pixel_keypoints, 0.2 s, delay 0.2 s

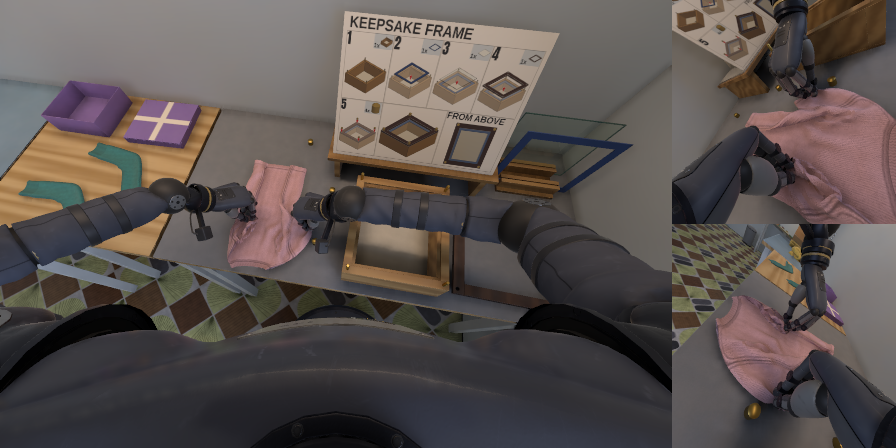R -76 6 732, -3 39 92, -91 -40 14, 0, tips 14 39 126, 22 50 125, 4 51 126, -12 47 121, -28 49 110. L -242 -20 738, 0 41 91, -82 52 -23, 0, tips 15 -39 126, 21 -54 127, 3 -50 125, -13 -47 122, -28 -49 110. Base. Head 0 66. Camera 1467, 0 -41 -91

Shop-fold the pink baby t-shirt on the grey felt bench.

R468471494475503494468499495t502521493i499492497m500494497r500500500l500500500 L394451477t501480493i499512496m500504498r500500500l500500500 B500500500 E501500
